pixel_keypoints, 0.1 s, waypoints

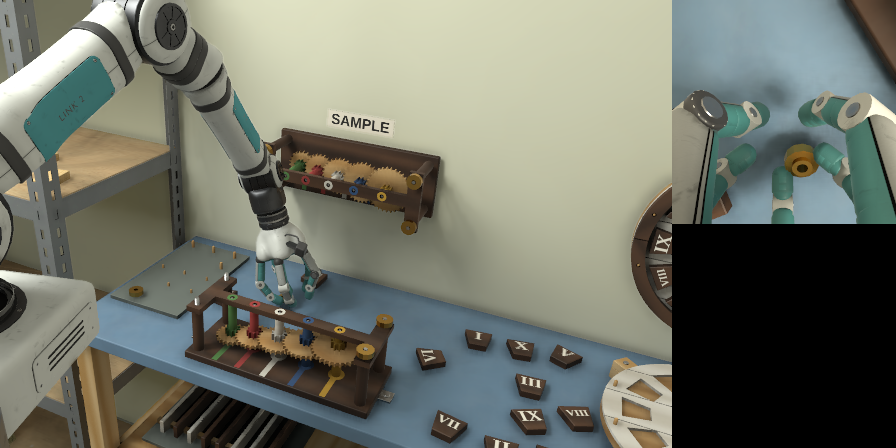R -84 139 1210, 23 92 31, -89 7 45, 48, tips 0 -31 147, 30 -10 147, 20 25 147, -20 25 146, -30 -10 147. Base. Camera 688, 6 -90 -43

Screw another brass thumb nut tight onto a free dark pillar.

R439525496477599492456608486t500500500i499500499m491500498r509499498l500500500 B500500500
